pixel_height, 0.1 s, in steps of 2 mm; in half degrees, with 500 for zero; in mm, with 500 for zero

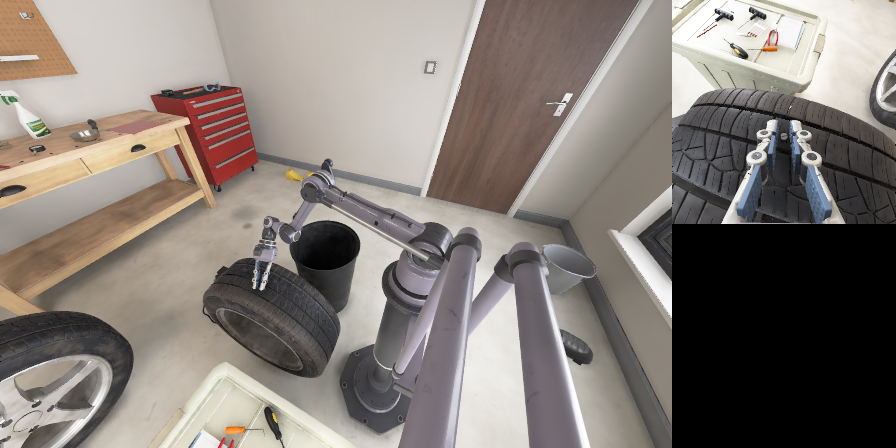R -291 723 503, -17 70 -70, -98 -9 15, 14. Camera 1396, 0 64 76, 100 0 0

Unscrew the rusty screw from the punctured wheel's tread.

R258284335500500500499
